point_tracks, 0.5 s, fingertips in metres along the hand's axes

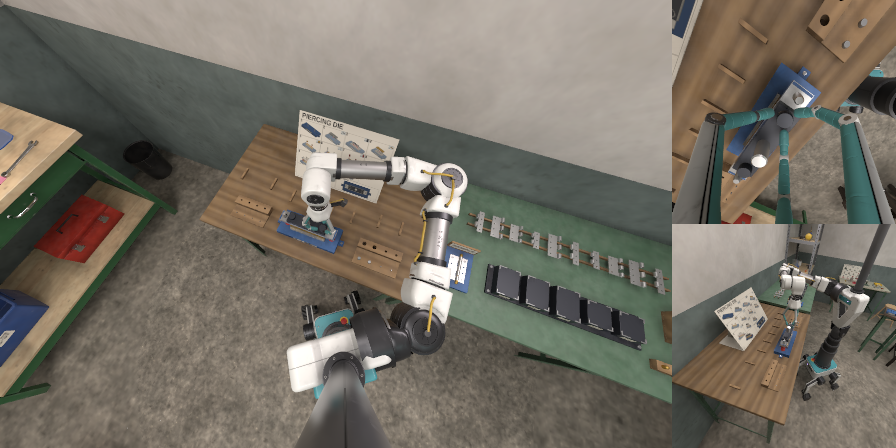R -54 12 874, 0 38 93, -28 89 -36, 35, tips 0 -24 199, 21 12 199, -20 12 200. Base. Camera 939, 0 -37 -93
0: (319.3, 213.3, 0.763)
1: (323.4, 220.0, 0.884)
2: (319.1, 232.5, 0.864)
3 thumb: (0.000, -0.024, 0.199)
4 index: (0.021, 0.012, 0.199)
5 middle: (-0.020, 0.012, 0.200)
base: (0.000, 0.000, 0.000)

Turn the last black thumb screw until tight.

0: (311.8, 204.0, 0.695)
1: (317.9, 211.1, 0.818)
2: (312.0, 227.5, 0.794)
3 thumb: (0.000, -0.033, 0.199)
4 index: (0.027, 0.016, 0.199)
5 middle: (-0.028, 0.016, 0.200)
